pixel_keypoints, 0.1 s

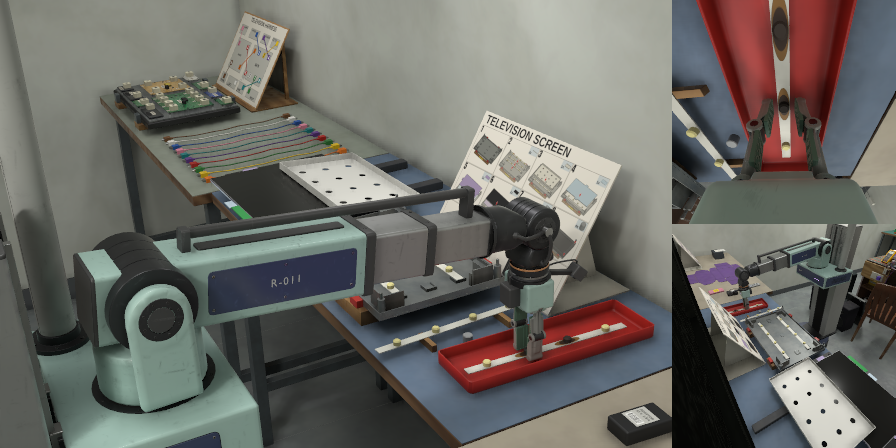R 325 206 1499, 7 91 40, 38 35 -86, 28. Base. Camera 1632, -6 -91 -40

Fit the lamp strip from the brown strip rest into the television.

R690576496
